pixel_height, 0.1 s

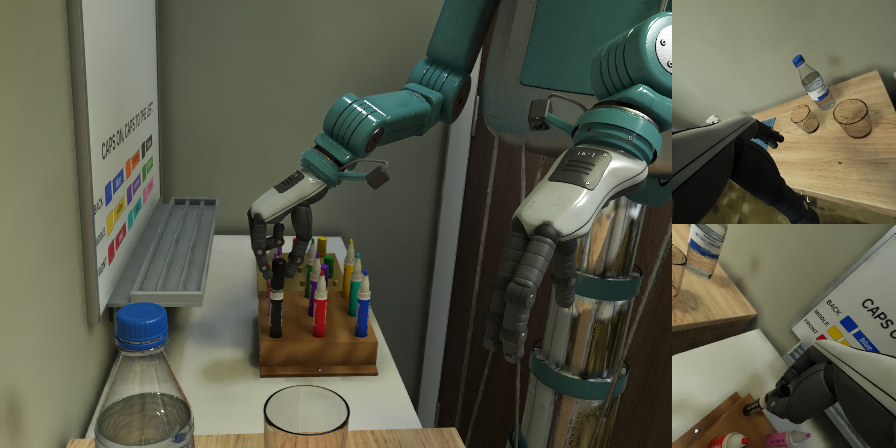R -62 320 794, -2 100 0, -93 -2 -36, 7, tips 16 29 124, 16 58 126, 7 45 63. L 174 210 457, 0 100 0, 67 0 75, 96, tips 15 12 123, 21 -106 124, 4 -106 125. Base. Camera 466, 2 30 95, 100 -6 0

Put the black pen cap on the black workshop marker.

R276272140500500500493t501508498i501494498m500500500 L535314255 B500500500
